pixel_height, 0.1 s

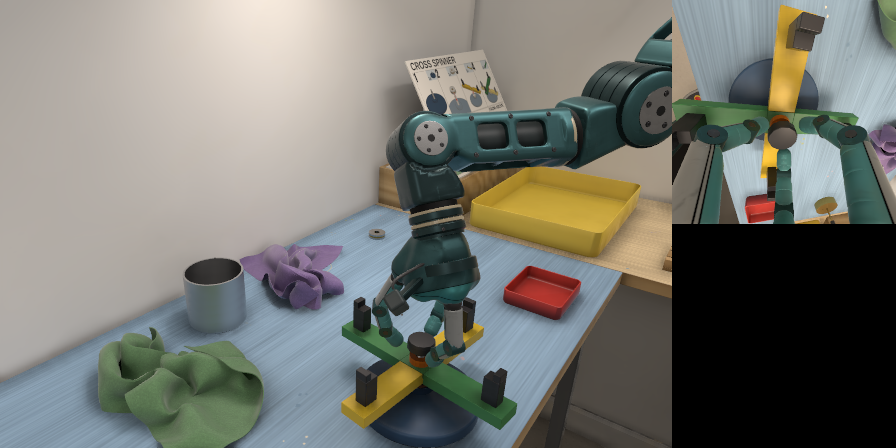R 106 386 539, -7 98 17, -39 -18 90, 42, tips 0 -29 153, 25 14 153, -25 15 153. Camera 487, 0 39 92, 100 0 0

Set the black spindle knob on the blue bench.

R421339100499560501499t500500500i500500500m501499500
